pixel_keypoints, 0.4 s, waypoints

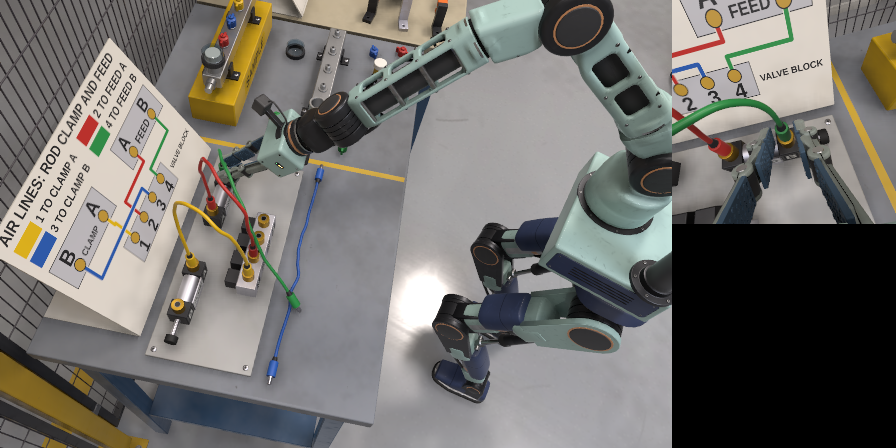R -203 -109 1027, -76 20 62, 17 -86 49, 27. Camera 936, 10 -50 -86

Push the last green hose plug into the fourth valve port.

R455382466406434461413403470
